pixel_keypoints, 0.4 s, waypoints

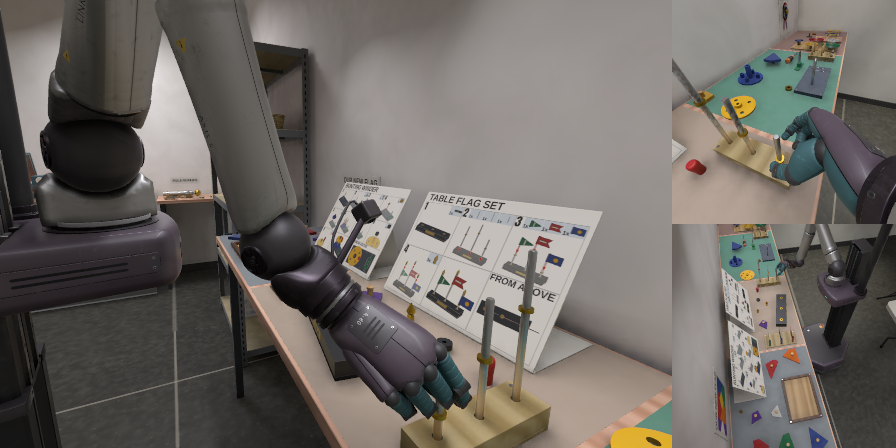R 113 178 366, 52 71 47, 54 16 -83, 24, tips 15 19 124, 15 74 125, 6 43 74, -10 41 66, -22 39 59. Base. Camera 353, 0 -98 -19

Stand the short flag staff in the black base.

R554643507589722497614748516t500505500i500493500m500500500r500500500l500500500
